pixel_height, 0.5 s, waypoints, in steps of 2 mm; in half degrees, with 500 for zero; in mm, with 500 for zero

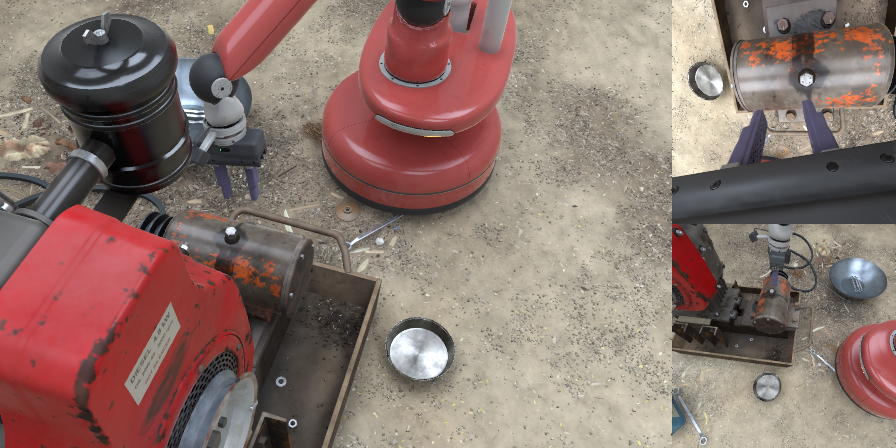R -168 830 726, 8 98 -18, -98 12 17, 40. Camera 1249, 0 79 62, 100 0 0

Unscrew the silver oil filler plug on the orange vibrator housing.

R226210189521517508500
